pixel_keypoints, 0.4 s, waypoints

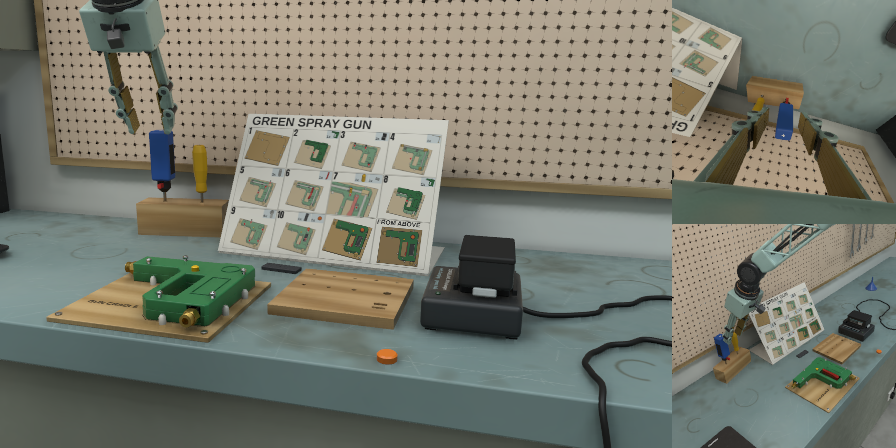R -377 -211 1236, 3 76 65, -100 -3 8, 60. Camera 349, 1 -97 -24

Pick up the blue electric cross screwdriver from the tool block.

R302271522335349525298348524
